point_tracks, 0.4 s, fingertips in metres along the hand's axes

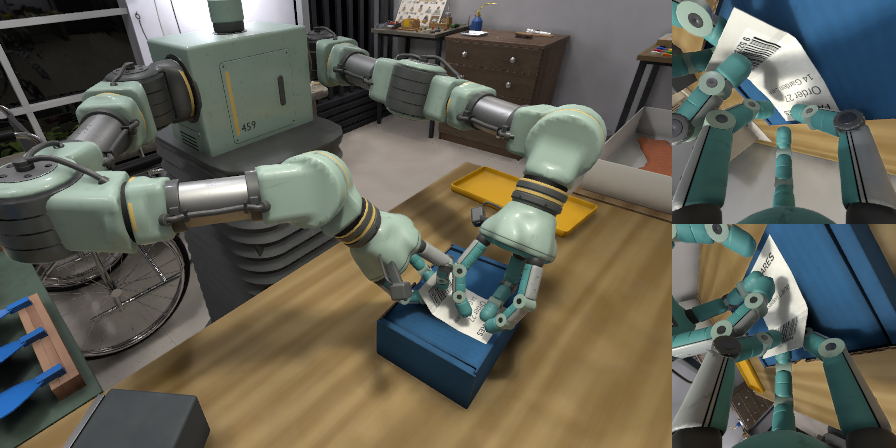R 138 85 564, 69 53 49, -68 27 68, 2, tips 0 -11 145, 9 4 148, -5 2 144. L 191 117 517, -37 92 14, 63 14 77, 23, tips 0 17 145, 18 -10 146, -19 -11 147. Base. Camera 485, -5 -83 -56
0: (378.0, 239.7, 0.506)
1: (438.9, 281.5, 0.557)
2: (425.9, 284.1, 0.571)
3 thumb: (0.000, -0.011, 0.145)
4 index: (0.009, 0.004, 0.148)
5 middle: (-0.005, 0.002, 0.144)
10: (522.3, 228.3, 0.501)
11: (487.6, 312.2, 0.534)
12: (476.1, 313.5, 0.501)
13 thumb: (0.000, 0.017, 0.145)
14 index: (0.018, -0.010, 0.146)
15 middle: (-0.019, -0.011, 0.147)
base: (0.000, 0.000, 0.000)

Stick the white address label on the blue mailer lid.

0: (380.2, 240.2, 0.505)
1: (449.1, 280.4, 0.547)
2: (419.5, 286.2, 0.580)
3 thumb: (0.000, -0.027, 0.147)
4 index: (0.015, 0.008, 0.146)
5 middle: (-0.022, 0.012, 0.146)
10: (519.8, 234.3, 0.504)
11: (487.5, 316.8, 0.545)
12: (471.0, 319.1, 0.497)
13 thumb: (0.000, 0.041, 0.151)
14 index: (0.021, -0.012, 0.147)
